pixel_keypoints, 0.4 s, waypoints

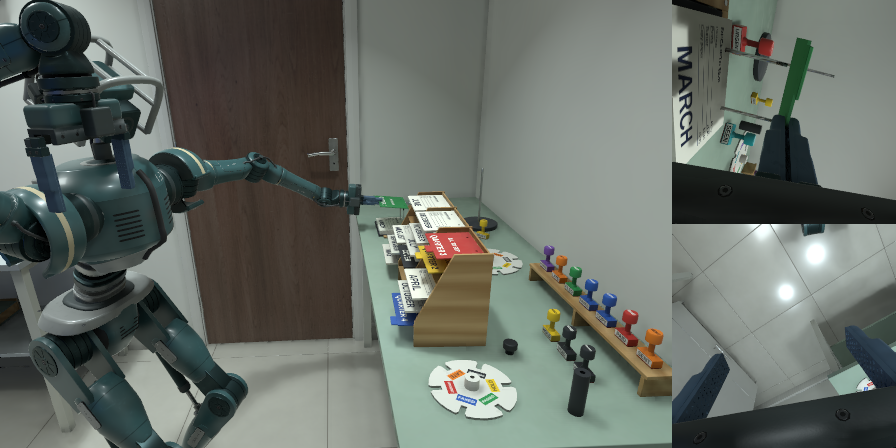R -339 -46 610, 4 94 33, 33 -33 88, 110. L 165 -87 1658, 100 7 2, 7 -94 -33, 1. Base. Camera 594, -4 -94 -33

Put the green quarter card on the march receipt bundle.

R239318500 L511463501541464503542468500 B500500500
